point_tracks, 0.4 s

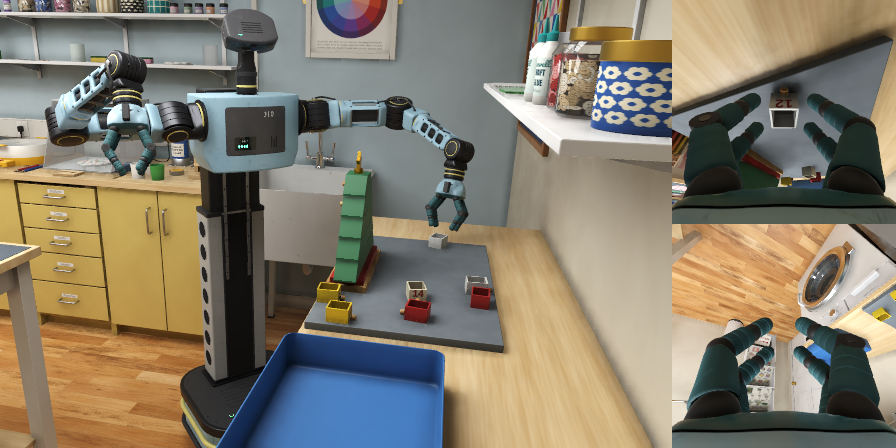R -440 -121 1148, 9 99 -11, 96 -6 27, 22, tips 18 -19 131, 19 20 131, -19 19 131, -19 -19 131. L 322 1 1593, -19 98 4, 83 19 -52, 47, tips 19 32 131, 19 -32 131, -19 -32 131, -19 32 131. Base. Camera 1417, 2 -95 -30
0: (127.0, 112.3, 1.162)
1: (119.0, 166.7, 1.142)
2: (140.1, 166.1, 1.154)
3: (0.018, -0.019, 0.131)
4: (0.019, 0.020, 0.131)
5: (-0.019, 0.019, 0.131)
6: (-0.019, -0.019, 0.131)
10: (451.4, 183.5, 1.587)
11: (454.0, 225.3, 1.575)
12: (432.8, 221.1, 1.610)
13: (0.019, 0.032, 0.131)
14: (0.019, -0.032, 0.131)
15: (-0.019, -0.032, 0.131)
16: (-0.019, 0.032, 0.131)
base: (0.000, 0.000, 0.000)

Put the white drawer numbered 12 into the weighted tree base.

0: (126.9, 112.4, 1.162)
1: (118.9, 166.8, 1.142)
2: (140.1, 166.2, 1.154)
6: (-0.019, -0.020, 0.131)
10: (449.1, 193.5, 1.588)
11: (452.9, 235.4, 1.584)
12: (431.7, 231.0, 1.619)
